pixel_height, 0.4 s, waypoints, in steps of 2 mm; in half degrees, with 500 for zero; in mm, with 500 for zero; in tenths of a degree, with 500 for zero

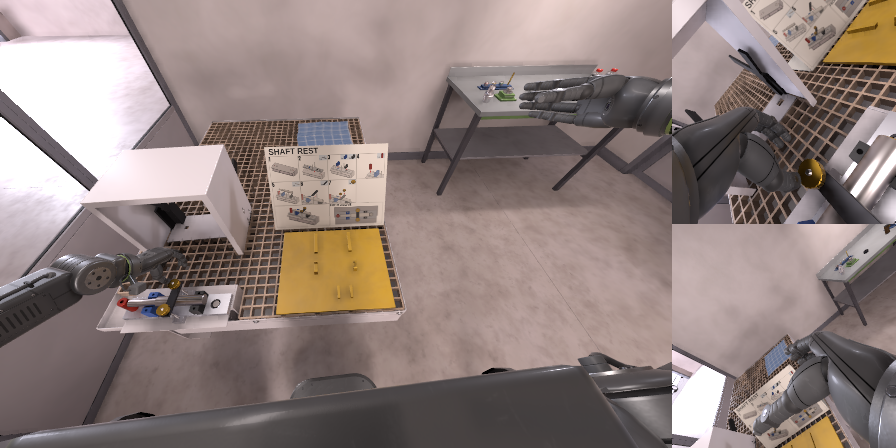R 302 144 363, -89 21 40, 44 24 87, 81, tips 13 -10 103, 18 89 104, 3 90 105, -11 90 102, -24 88 86. L -444 570 279, 1 100 0, -23 0 -97, 40, tips 10 -12 104, 20 -65 105, 5 -65 105, -9 -33 56, -18 -33 50. Base. Camera 1599, 0 79 62, 100 0 0

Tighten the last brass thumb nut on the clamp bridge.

R536093727500500500500 L183271514500500500494t504494500i500500500m500500500r500500500l500500500 B500500500
